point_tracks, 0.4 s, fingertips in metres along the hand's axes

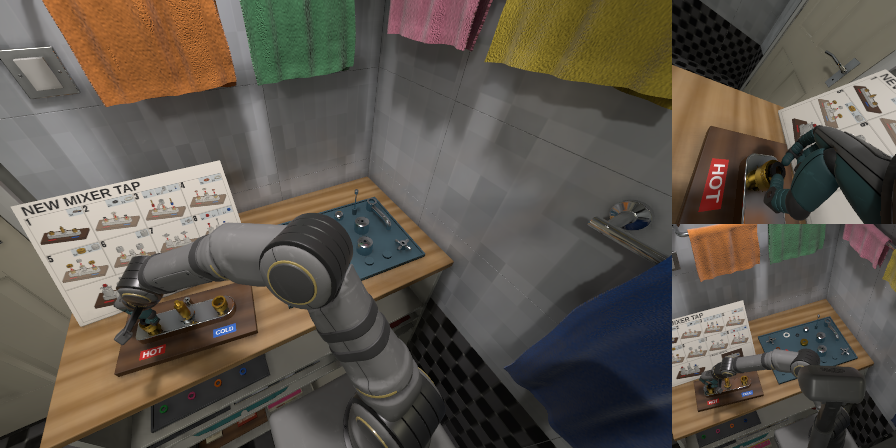R -415 209 586, 0 72 69, -94 -23 24, 8, tips 15 24 91, 15 52 91, 6 38 54. Base. Camera 624, 0 -72 -69
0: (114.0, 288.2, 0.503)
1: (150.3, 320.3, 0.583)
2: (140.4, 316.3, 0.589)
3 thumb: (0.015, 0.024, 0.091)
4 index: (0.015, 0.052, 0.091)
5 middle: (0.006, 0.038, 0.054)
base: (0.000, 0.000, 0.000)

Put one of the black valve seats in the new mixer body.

0: (115.9, 289.6, 0.507)
1: (150.4, 320.8, 0.588)
2: (143.3, 317.9, 0.593)
3 thumb: (0.015, 0.026, 0.089)
4 index: (0.015, 0.047, 0.089)
